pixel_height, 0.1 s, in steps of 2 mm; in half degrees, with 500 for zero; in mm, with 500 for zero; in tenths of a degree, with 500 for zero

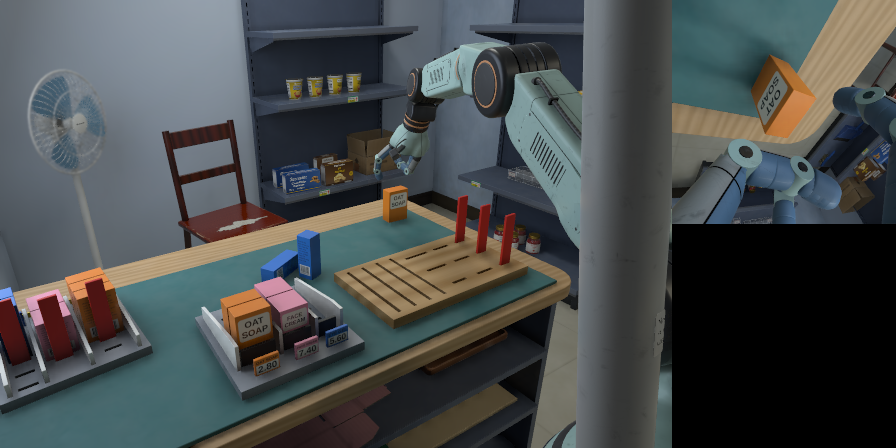R 151 384 1174, -17 93 32, -44 -37 82, 65, tips 0 29 103, 43 24 147, -38 22 146. Base. Camera 1378, -1 40 92, 100 3 0

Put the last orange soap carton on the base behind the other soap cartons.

R400179491502500500499t500500500i501500501m500500500 B500500500
